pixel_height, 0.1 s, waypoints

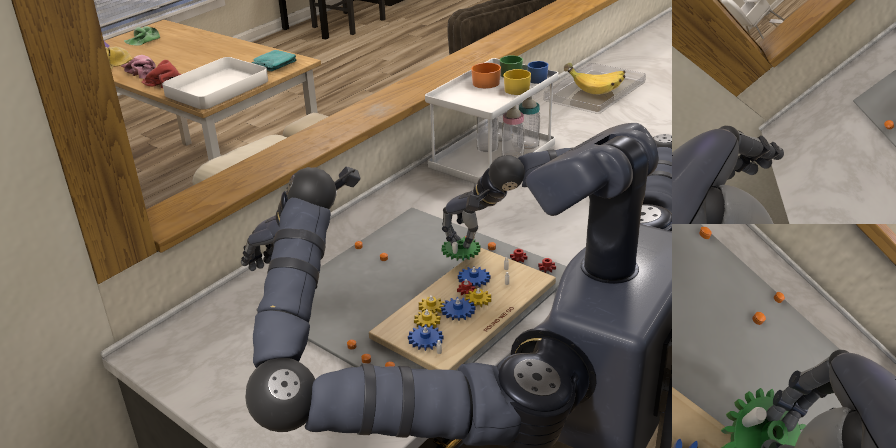R 182 1025 1568, 0 100 1, -77 -1 64, 13, tips 16 32 125, 24 60 125, 7 61 126, -10 41 57, -22 42 52. L -159 789 1159, 0 100 0, 72 0 -70, 96, tips 15 12 123, 21 -106 124, 4 -106 125, -13 -107 122, -28 -104 102. Base. Camera 1109, -5 52 85, 100 10 0

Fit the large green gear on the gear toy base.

R478241095499486500487t501515495i499494498m499492497r500501499l501499501 L286269320500499500500 B501500500
